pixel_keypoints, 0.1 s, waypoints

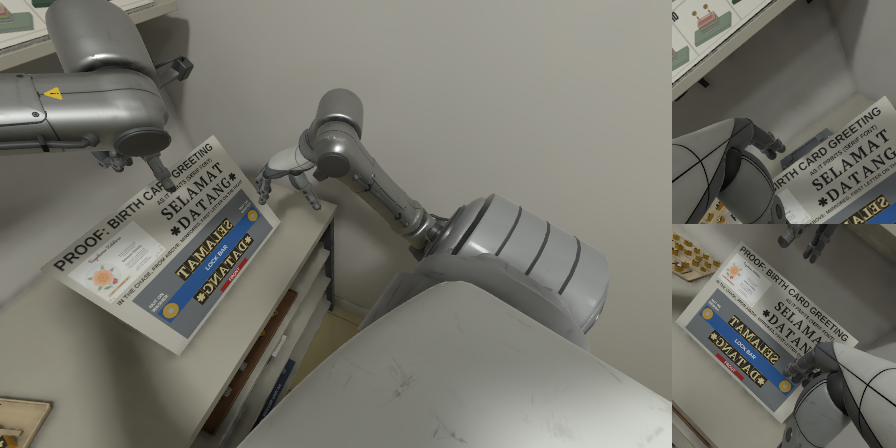R -103 -48 630, 0 64 77, -97 -20 17, 104, tips 9 -10 133, 25 112 135, 6 113 135, -11 113 131. L -325 -89 487, 0 64 77, 90 34 -28, 104, tips 9 10 133, 26 -112 135, 6 -113 135, -11 -44 71. Base. Head -50 50. Camera 1466, 0 -64 -77

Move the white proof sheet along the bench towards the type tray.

R445401499479474500427459499t500500500i500500500m500500500r500500500 L267321499337438499286406499t500500500i499500500r500500500 B511484511 E503499
